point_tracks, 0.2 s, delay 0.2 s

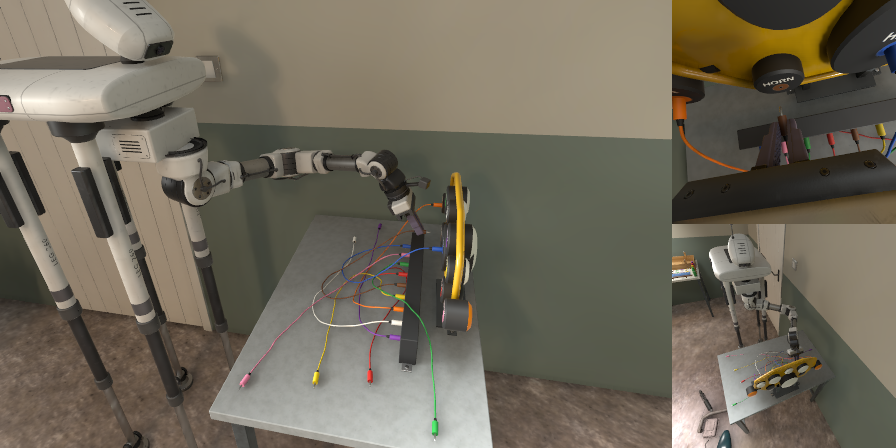R 243 14 1173, 51 79 34, -21 50 -84, 10. Base. Camera 1517, -3 -86 -50
0: (399.2, 194.5, 1.132)
1: (418.2, 225.1, 1.186)
2: (417.8, 230.5, 1.160)
base: (0.000, 0.000, 0.000)

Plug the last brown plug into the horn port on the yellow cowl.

0: (404.1, 197.7, 1.135)
1: (423.1, 229.2, 1.183)
2: (422.9, 232.7, 1.166)
